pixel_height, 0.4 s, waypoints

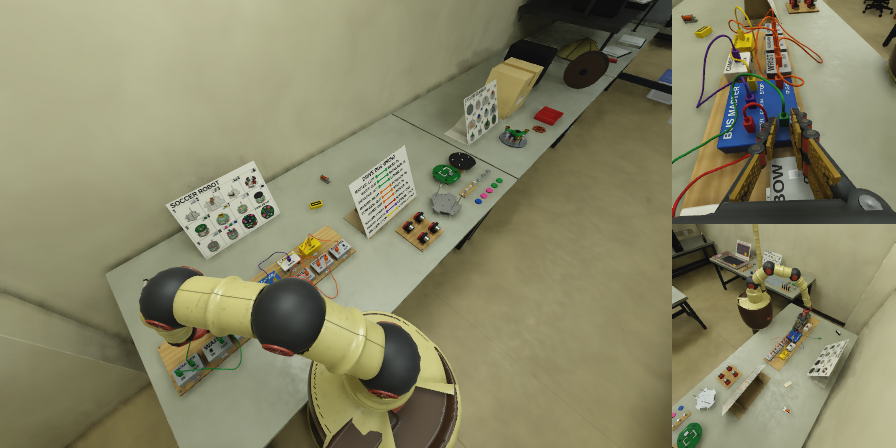R -294 999 357, 63 60 49, 62 -1 -78, 21. Base. Camera 1074, 0 79 61, 100 -1 0

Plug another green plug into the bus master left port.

R258306077500500500501 B500500500
